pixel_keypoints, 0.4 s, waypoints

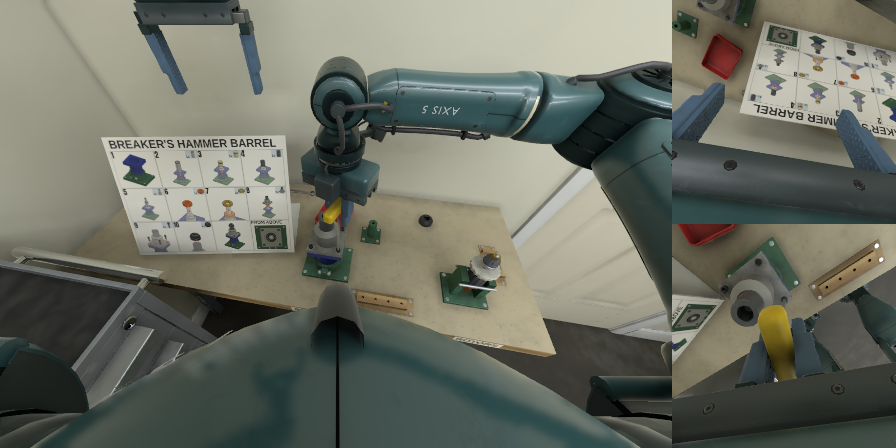R 6 -15 423, 1 64 77, 86 39 -33, 17. L -182 -216 354, 0 64 77, -100 0 0, 110. Base. Head 0 50. Camera 539, 0 -64 -77

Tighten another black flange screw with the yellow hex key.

R504403492502481494505492493 L341129502 B501500500 E500499
